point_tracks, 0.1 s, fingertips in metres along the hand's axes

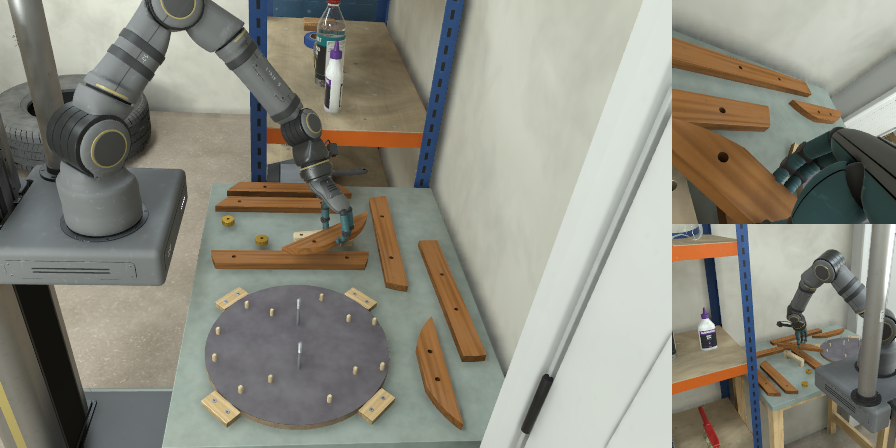R -2 15 1161, -8 81 58, 65 48 -59, 36, tips 12 13 105, 18 62 105, 3 62 105. Base. Camera 759, 7 -81 -58
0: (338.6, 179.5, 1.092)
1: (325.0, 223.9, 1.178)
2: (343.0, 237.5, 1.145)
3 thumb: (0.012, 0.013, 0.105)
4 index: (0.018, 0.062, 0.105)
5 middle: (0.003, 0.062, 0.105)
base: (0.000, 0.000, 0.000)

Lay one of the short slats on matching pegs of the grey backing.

0: (350.8, 200.3, 1.037)
1: (336.1, 248.5, 1.115)
2: (354.2, 257.1, 1.097)
3 thumb: (0.015, 0.033, 0.101)
4 index: (0.017, 0.048, 0.102)
5 middle: (0.003, 0.055, 0.103)
